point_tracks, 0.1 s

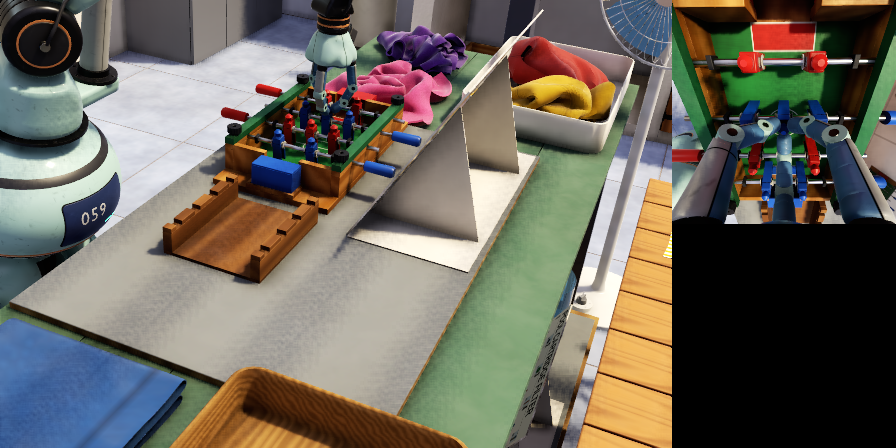R -16 -226 1579, -7 85 52, 59 46 -67, 10, tips 0 -13 146, 11 7 146, -11 7 146. Base. Camera 726, 6 -85 -52
0: (330.9, 44.3, 1.517)
1: (322.3, 101.9, 1.589)
2: (331.5, 107.5, 1.569)
3: (0.000, -0.013, 0.146)
4: (0.011, 0.007, 0.146)
5: (-0.011, 0.007, 0.146)
base: (0.000, 0.000, 0.000)

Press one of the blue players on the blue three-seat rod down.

0: (331.4, 43.9, 1.518)
1: (324.3, 102.5, 1.588)
2: (330.4, 106.2, 1.574)
3: (0.000, -0.008, 0.144)
4: (0.005, 0.003, 0.143)
5: (-0.005, 0.003, 0.143)
